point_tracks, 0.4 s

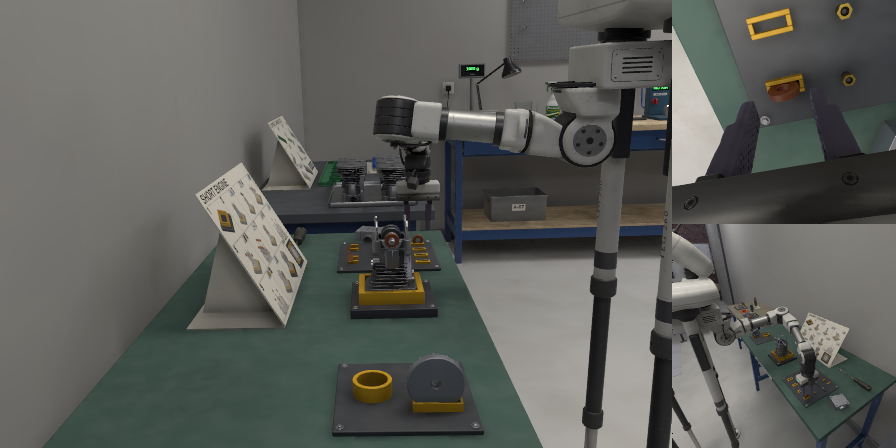R 220 5 1677, 4 97 24, -100 2 5, 42. Base. Camera 1290, -4 -97 -23
0: (416.6, 180.9, 1.649)
1: (428.4, 224.7, 1.676)
2: (405.3, 225.2, 1.679)
base: (0.000, 0.000, 0.000)

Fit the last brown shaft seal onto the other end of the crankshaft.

0: (416.9, 187.0, 1.657)
1: (427.5, 230.4, 1.684)
2: (406.1, 230.8, 1.687)
